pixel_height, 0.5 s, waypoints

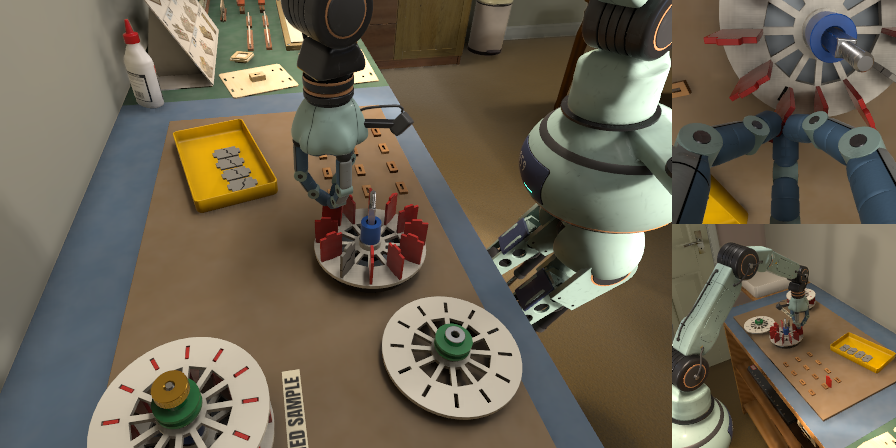R -8 385 497, 1 100 0, -55 1 -84, 0, tips 0 -10 146, 6 4 146, -5 4 146. Base. Camera 487, 0 66 75, 100 0 0

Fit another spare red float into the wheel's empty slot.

R328199097500500491501t500514493i485490490m515490489 B500500500
